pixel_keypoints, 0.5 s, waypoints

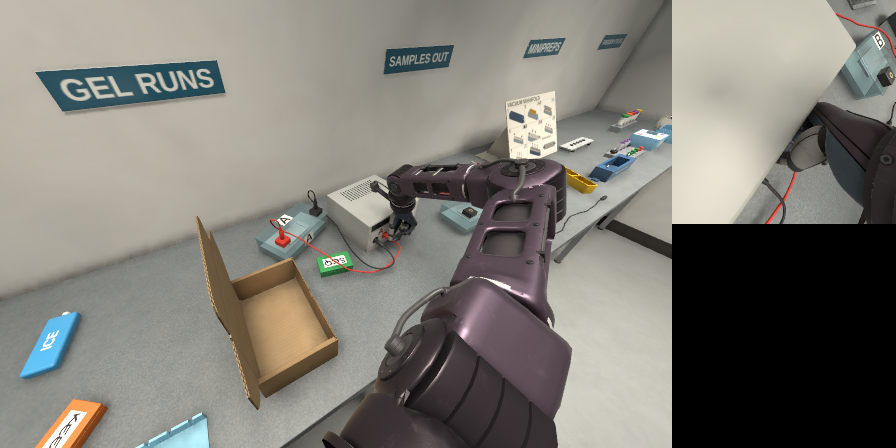R 167 40 722, -31 88 36, 69 -4 72, 5, tips 7 29 104, 20 49 106, 3 45 105, -9 36 47, -18 35 43. Base. Head -50 40. Camera 543, 0 -76 -65

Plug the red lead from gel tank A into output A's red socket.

R571464499550520488558518511t505489501i500511499m503515500r500498508l501499506
